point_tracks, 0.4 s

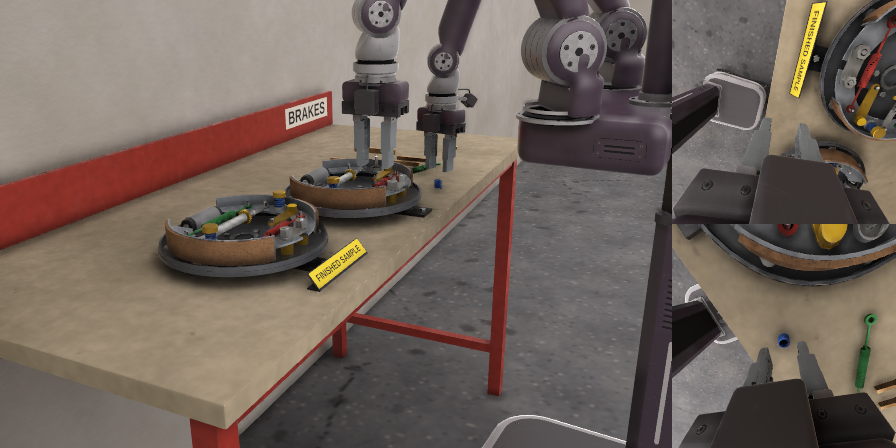R 227 -131 1493, 2 95 32, -74 -20 64, 34. L 63 -105 1091, 1 94 33, -91 -13 40, 32. Base. Camera 1269, -2 -95 -32
0: (440.2, 108.5, 1.454)
1: (448.8, 165.1, 1.475)
2: (428.2, 161.5, 1.510)
10: (374.5, 82.0, 1.051)
11: (359.2, 156.3, 1.101)
12: (389.4, 159.2, 1.080)
base: (0.000, 0.000, 0.000)

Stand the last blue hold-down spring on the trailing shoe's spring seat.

0: (439.3, 121.2, 1.461)
1: (447.7, 177.4, 1.482)
2: (427.3, 173.4, 1.517)
10: (374.0, 82.3, 1.051)
11: (358.8, 156.6, 1.101)
12: (389.1, 159.4, 1.080)
